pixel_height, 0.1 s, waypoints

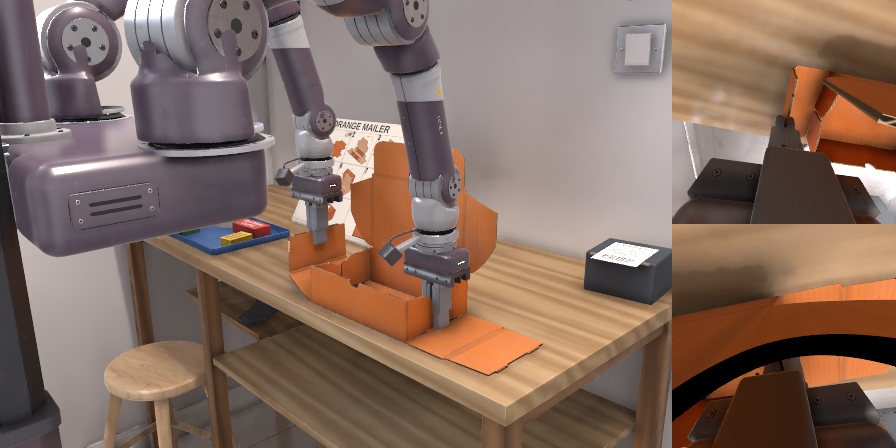R 151 412 912, 3 100 3, 66 0 -75, 7. L -45 333 1129, -1 100 1, 66 1 -75, 2. Base. Camera 428, -1 26 96, 100 3 0

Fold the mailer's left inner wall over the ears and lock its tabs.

R435322008500500500493 L327224125498500499498 B500501500
